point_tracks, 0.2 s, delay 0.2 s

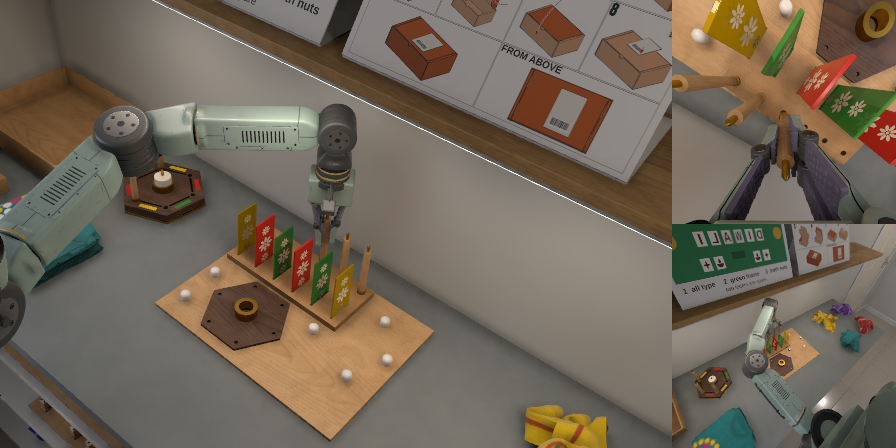R -20 19 1364, -9 75 65, -99 -12 0, 11. Base. Camera 1025, 9 -75 -66
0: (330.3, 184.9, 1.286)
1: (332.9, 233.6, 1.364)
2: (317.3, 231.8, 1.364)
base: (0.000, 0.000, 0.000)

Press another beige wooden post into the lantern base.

0: (307.9, 151.4, 1.283)
1: (309.1, 201.6, 1.362)
2: (299.0, 200.6, 1.362)
